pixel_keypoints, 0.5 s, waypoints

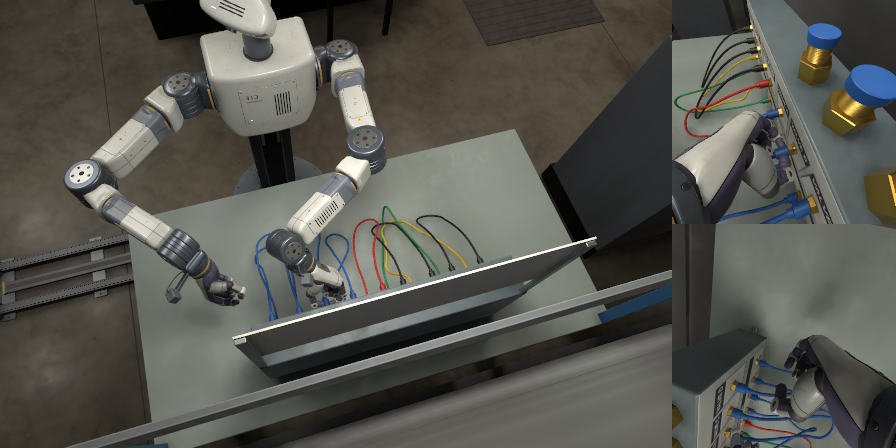R -233 190 1195, 87 38 32, -47 46 75, 14, tips 17 26 106, 17 68 108, 6 43 74, -10 40 67, -22 39 60. L -24 210 1211, -6 85 52, -93 14 -34, 3, tips 16 -34 106, 18 -58 109, 6 -45 63, -11 -43 56, -22 -42 51. Base. Camera 1350, 2 -39 -92

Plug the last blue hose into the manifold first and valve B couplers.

R361589501409610501405617501t500499500i500500500m500500501r500500500l500500500 L492570495488629494494627492t504481488i505523483m500500500r501501499l501500500 B500499500
